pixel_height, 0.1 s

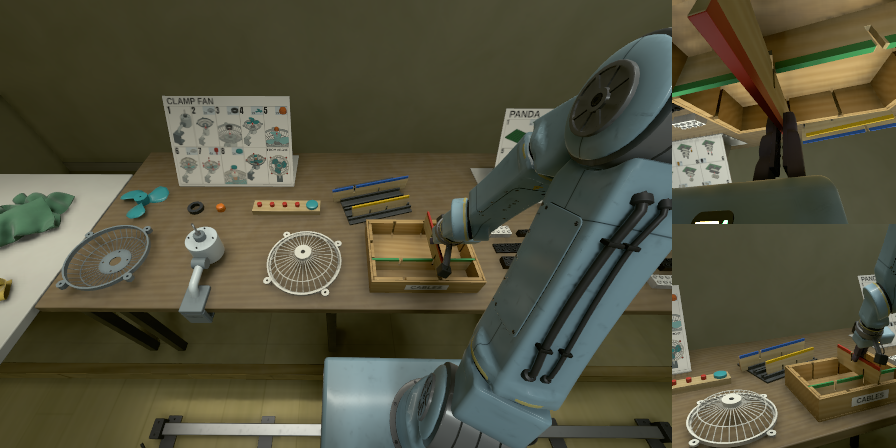R 262 574 430, 0 91 41, -100 0 0, 4. Camera 674, 0 76 65, 100 0 0

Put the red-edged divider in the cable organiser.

R434241095500500500496
